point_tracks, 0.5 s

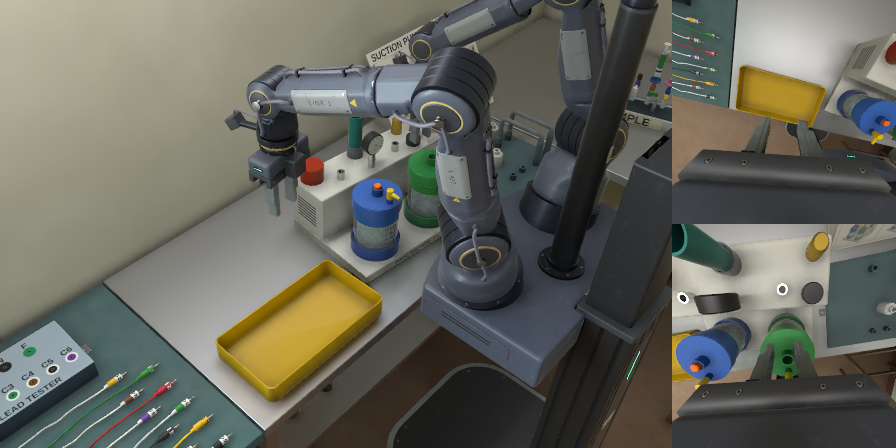R 190 -201 1562, 0 75 66, 76 -43 49, 28. L -95 -40 1244, 1 75 66, 56 -55 62, 39. Base. Camera 1121, 0 -75 -66
0: (424.2, 86.2, 1.483)
1: (412.1, 137.2, 1.550)
2: (427.1, 129.3, 1.574)
10: (277.6, 145.1, 1.165)
11: (291.6, 191.8, 1.262)
12: (271.7, 209.2, 1.226)
base: (0.000, 0.000, 0.000)

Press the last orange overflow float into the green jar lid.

0: (452.6, 67.4, 1.566)
1: (440.0, 116.6, 1.634)
2: (453.9, 109.3, 1.657)
10: (277.9, 145.1, 1.165)
11: (291.8, 191.8, 1.263)
12: (271.8, 209.2, 1.226)
